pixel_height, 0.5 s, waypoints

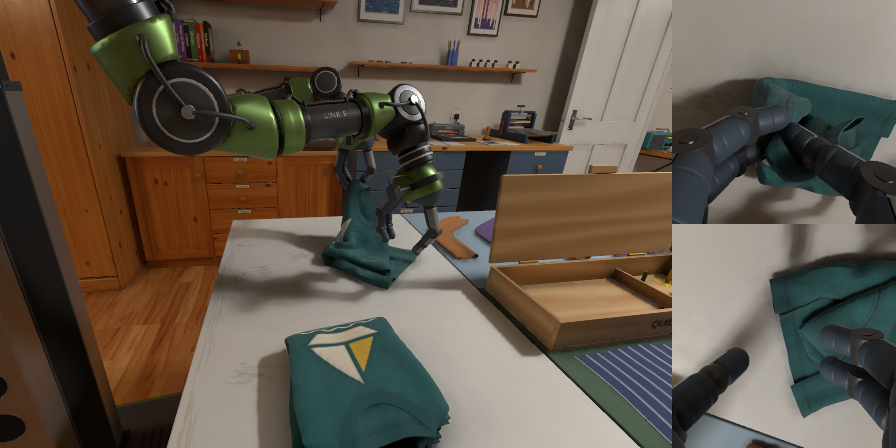R 137 264 582, -11 99 10, -76 -15 63, 45, tips 0 -32 146, 12 31 147, -12 31 147. L 55 214 798, 6 100 -2, 91 -6 -40, 0, tips 0 5 142, 12 -5 144, -12 -12 146. Base. Camera 362, 1 37 93, 100 -3 0

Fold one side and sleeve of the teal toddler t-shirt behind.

R403240097499500500501t500500500i500499500m500500500 L353183148500500500500t500494497i500503498m500508497 B500500500
